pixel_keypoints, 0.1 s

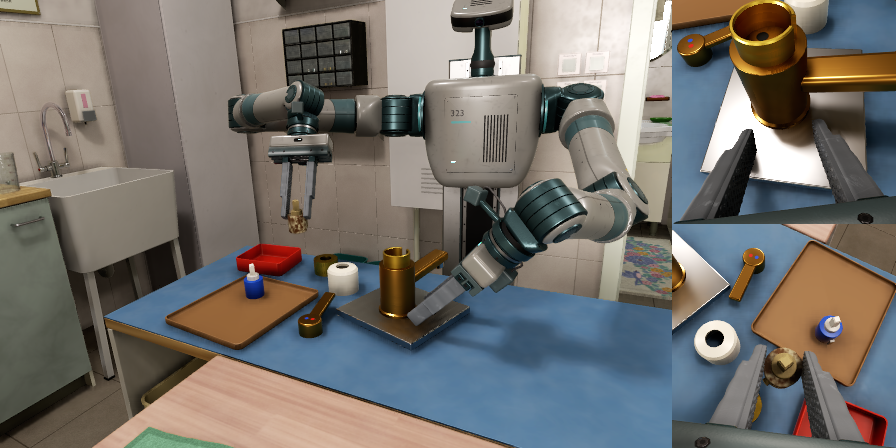R -82 -24 940, -5 97 -26, -98 0 20, 36. L 150 140 765, -53 61 59, 56 -28 78, 57. Base. Camera 400, -6 -95 -30

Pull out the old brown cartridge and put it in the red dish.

R448424552447501559439501552 L635583512597626512577657508 B500500500
